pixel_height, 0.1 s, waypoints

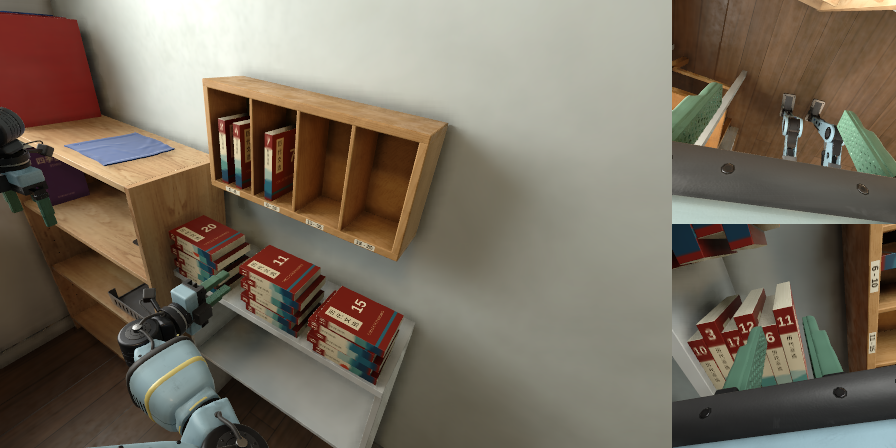R -208 553 586, 47 0 88, 0 -100 0, 36. L -679 463 670, 0 100 0, 93 0 -36, 110. Base. Camera 685, 6 52 85, 99 -12 0

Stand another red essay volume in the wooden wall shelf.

R230275134500500501500 L032213222 B500500500
